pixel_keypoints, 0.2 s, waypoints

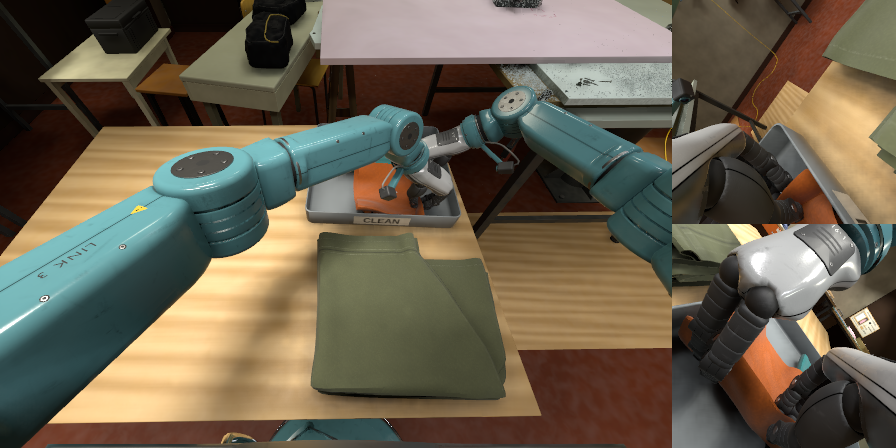R 189 -120 635, -17 39 90, -99 -11 -13, 0, tips 13 41 123, 21 54 125, 4 55 126. L 183 -43 587, -5 42 90, -100 -6 -3, 0, tips 14 -39 124, 20 -53 125, 2 -53 125. Base. Head 0 55. Camera 1209, 0 -57 -82

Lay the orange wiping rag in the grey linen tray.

R605374502582424502574423501t506529485i498479490m501487494 L604424502577471502586472502t506468484i500522489m502511494 B500500500 E500500
